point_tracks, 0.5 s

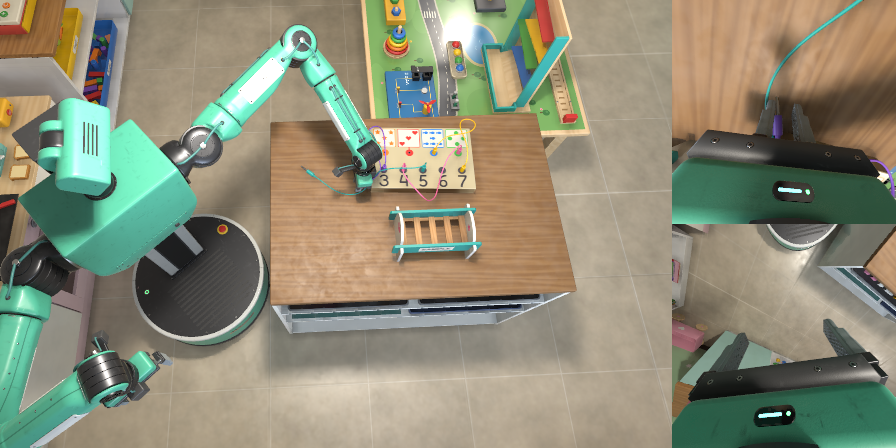R -427 350 1044, -1 35 94, 72 -65 25, 110. L 74 -137 1611, -10 36 93, -16 -93 34, 24. Base. Camera 1491, 1 -35 -94
0: (122.4, 377.3, 0.931)
1: (120.4, 400.7, 1.028)
2: (168.2, 358.4, 1.060)
10: (361.8, 167.1, 1.499)
11: (355.3, 177.6, 1.618)
12: (357.6, 189.1, 1.603)
base: (0.000, 0.000, 0.000)

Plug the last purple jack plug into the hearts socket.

0: (122.2, 377.2, 0.931)
1: (120.2, 400.6, 1.028)
2: (168.0, 358.3, 1.060)
10: (367.5, 164.4, 1.487)
11: (360.8, 175.0, 1.606)
12: (362.9, 186.7, 1.591)
